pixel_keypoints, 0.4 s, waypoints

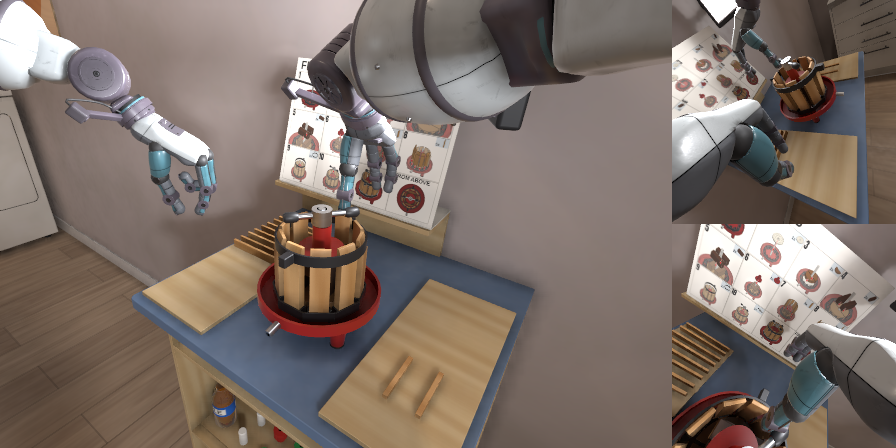R 52 -57 693, -4 88 47, 54 -38 75, 111, tips 25 -5 153, 30 126 155, 5 127 154. L -277 -36 714, -4 89 46, -100 0 -9, 6, tips 21 -39 153, 23 -77 155, 9 -54 93. Base. Camera 489, 5 -88 -47

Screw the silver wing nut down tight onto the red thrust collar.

R523371405497496410535458416t497501500m500501500 L343378499347471499359471498t500500500i500500500m500500500 B500500500
